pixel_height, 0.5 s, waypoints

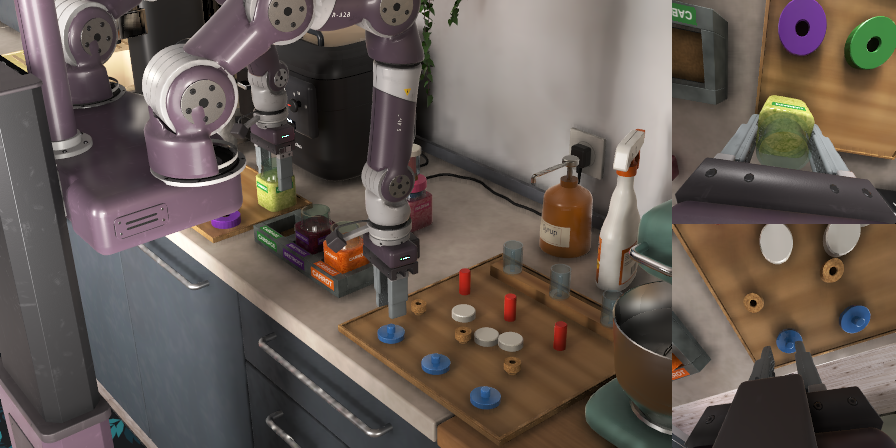R 51 849 1365, 0 100 0, 44 0 -90, 32. L -165 846 1867, -1 100 -1, -59 0 81, 65. Base. Camera 914, -2 46 89, 100 5 0

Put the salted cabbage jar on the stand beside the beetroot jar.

R390302066500500499500 L278166119500500500490 B500500500
